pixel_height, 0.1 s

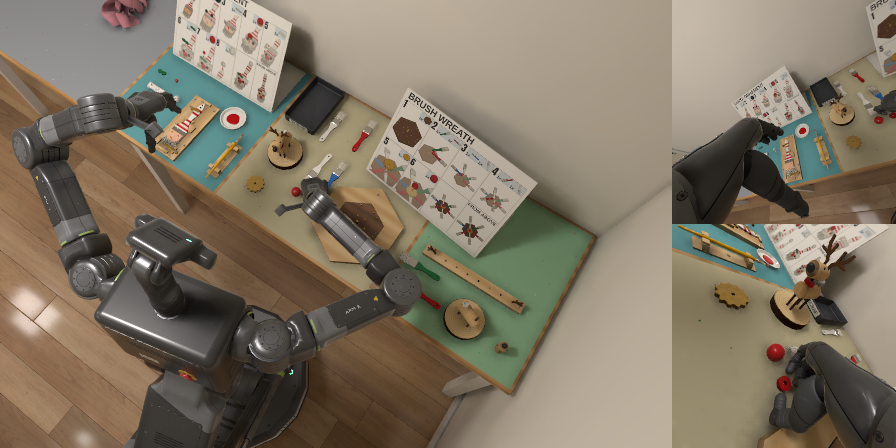R -82 1424 648, 0 100 0, -18 0 98, 18, tips 17 24 107, 17 70 107, 6 43 74, -10 40 66, -21 39 60. L -410 1048 668, 0 100 0, -37 0 -93, 96, tips 15 12 123, 21 -106 124, 4 -106 125, -13 -107 122, -28 -104 102. Base. Camera 1419, 0 93 38, 100 0 0

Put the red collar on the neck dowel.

R309201000500500500493t500505500i500496501m500500500r500500499l500500500 L163127371 B500500500
